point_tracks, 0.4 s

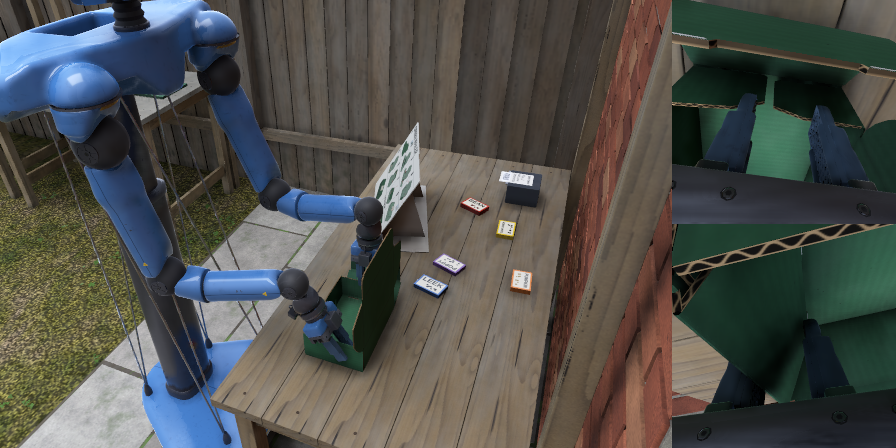R 20 315 1321, 54 77 33, 40 -58 71, 33. L 98 162 1478, 6 87 48, 91 15 -38, 45. Base. Camera 1057, -4 -82 -57
0: (316.4, 314.4, 1.282)
1: (338.9, 356.9, 1.302)
2: (347.0, 341.1, 1.340)
10: (368.8, 244.1, 1.420)
11: (380.9, 283.0, 1.466)
12: (359.1, 278.5, 1.491)
base: (0.000, 0.000, 0.000)

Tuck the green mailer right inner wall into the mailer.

0: (316.4, 318.4, 1.282)
1: (339.0, 359.7, 1.304)
2: (344.6, 349.3, 1.331)
10: (368.8, 247.0, 1.426)
11: (379.9, 285.8, 1.473)
12: (358.3, 280.8, 1.497)
